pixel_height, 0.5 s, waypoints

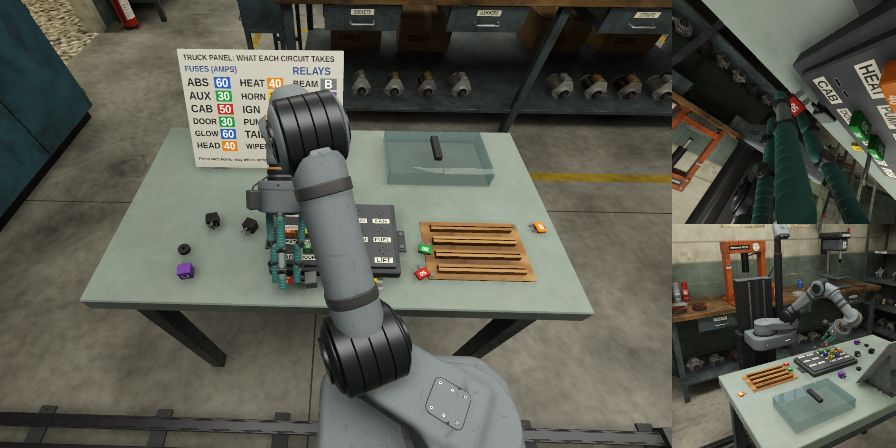R -104 589 296, -1 70 -71, 2 71 70, 34. Base. Head 2 54. Camera 646, 0 81 59, 100 0 0

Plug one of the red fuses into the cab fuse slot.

R284271055500500500497 B500501500 E499500
